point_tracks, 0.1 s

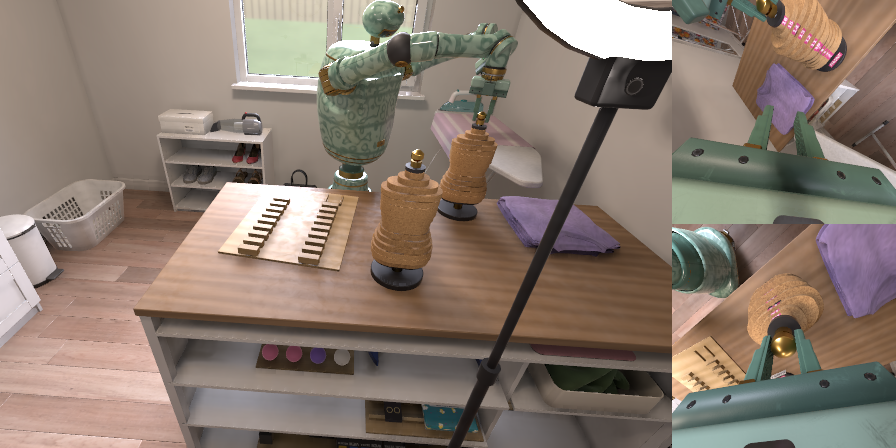R 478 -350 1134, -5 85 53, 91 26 -33, 29. L 584 -516 1276, 5 98 -18, -28 19 94, 29. Base. Camera 1443, 5 -84 -53
0: (490.8, 77.6, 1.070)
1: (472.6, 115.5, 1.142)
2: (488.1, 117.8, 1.126)
10: (488.3, 54.6, 1.298)
11: (488.2, 87.2, 1.299)
12: (497.5, 79.6, 1.253)
base: (0.000, 0.000, 0.000)

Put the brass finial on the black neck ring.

0: (490.6, 78.8, 1.073)
1: (473.9, 116.5, 1.146)
2: (486.4, 118.9, 1.127)
10: (488.5, 54.6, 1.298)
11: (488.3, 87.3, 1.299)
12: (497.7, 79.7, 1.253)
